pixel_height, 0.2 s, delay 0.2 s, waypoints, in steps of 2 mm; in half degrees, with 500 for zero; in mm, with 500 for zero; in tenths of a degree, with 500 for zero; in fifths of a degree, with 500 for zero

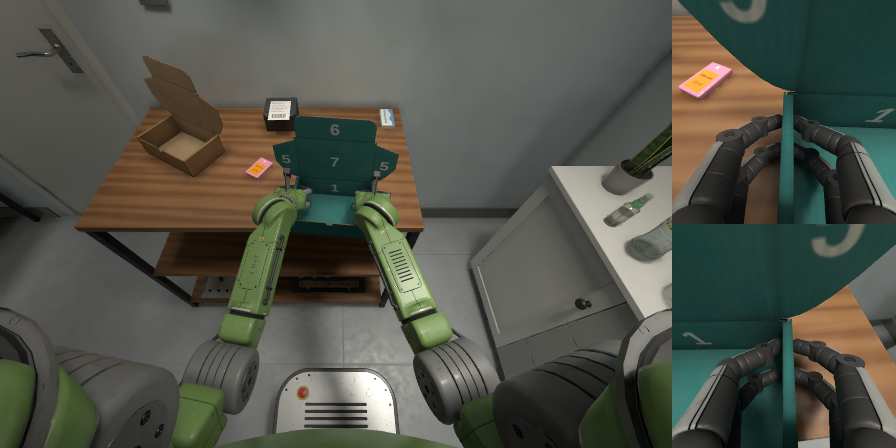R 102 634 516, 7 66 75, 100 0 -9, 5, tips 19 -6 146, 18 15 144, -18 15 143, -18 -13 143. L -121 638 539, 5 63 78, 100 2 -8, 4, tips 18 13 145, 18 -7 146, -18 -7 146, -18 13 145. Base. Head 0 56. Camera 1473, 0 83 56, 100 0 0

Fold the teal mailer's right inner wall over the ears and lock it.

R368195418500493500495t500506498i500495498m500497499r500497501 L294194414504493500496t500495498i500509495m500510495r500490496 B500500500 E500500
